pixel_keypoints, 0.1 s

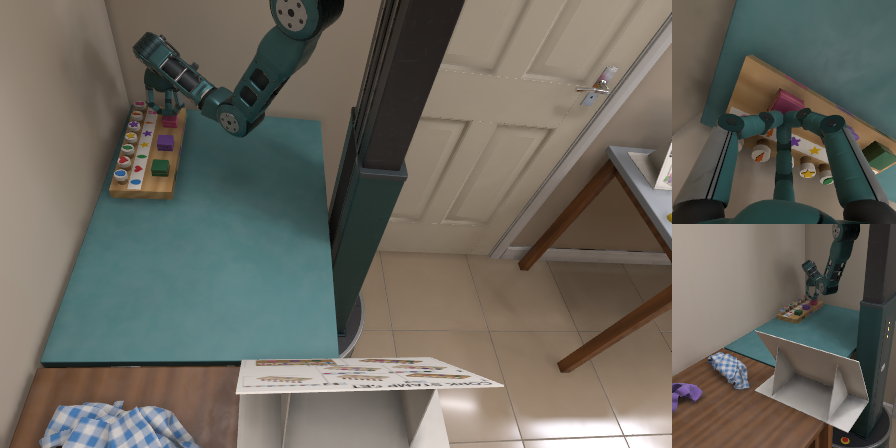R -485 -327 1263, -16 62 77, 10 78 -61, 0, tips 0 -10 149, 7 4 148, -7 4 148. Base. Camera 919, 16 -62 -77

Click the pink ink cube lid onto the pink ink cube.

R327276500333326502332335498t500494504i507504504m493504504 B500500500
